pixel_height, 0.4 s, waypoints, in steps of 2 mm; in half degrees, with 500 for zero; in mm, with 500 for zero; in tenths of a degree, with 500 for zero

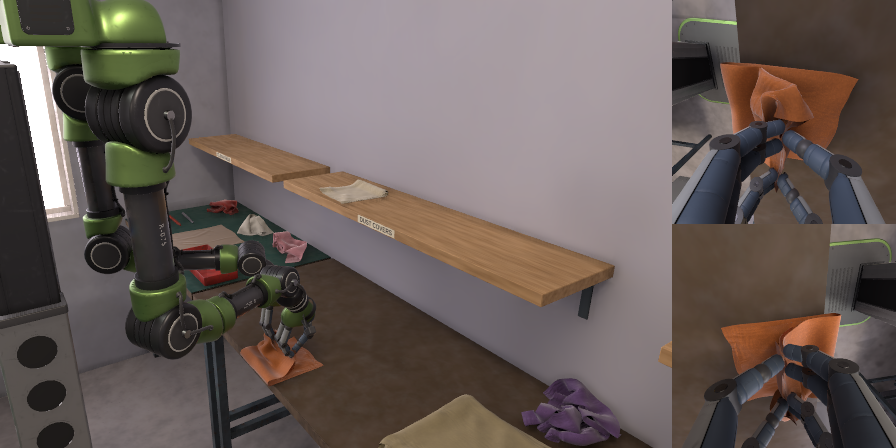R -112 759 1186, -17 98 11, -83 -9 -55, 0, tips 0 -8 144, 12 8 145, -12 8 145. L -154 759 1253, 2 98 -20, 83 9 55, 0, tips 0 7 144, 12 -7 146, -12 -8 146. Base. Camera 1607, 0 33 94, 100 0 0

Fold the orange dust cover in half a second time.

R297354412500500500501t500510495i500492497m500492497 L284340412500500500500t500488494i500508497m500510496 B501499500
